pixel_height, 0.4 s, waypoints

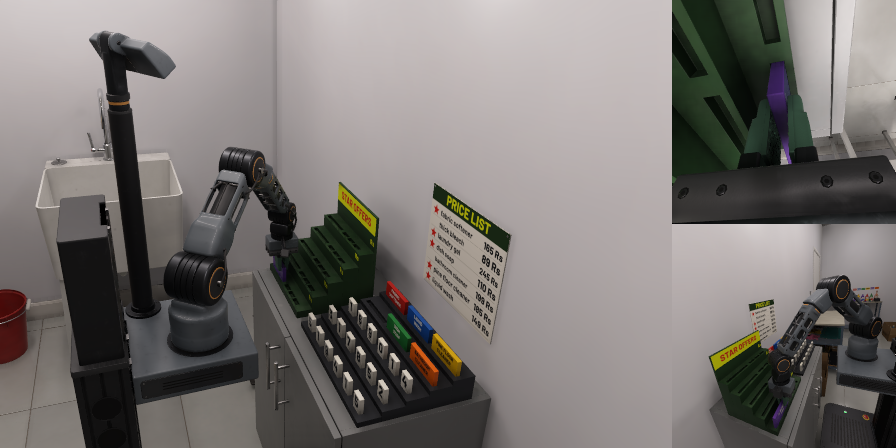R -139 908 1631, 0 100 1, -93 0 -36, 11. Base. Camera 978, 2 42 91, 100 -4 0

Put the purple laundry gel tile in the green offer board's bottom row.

R281266061500500500489 B500500500
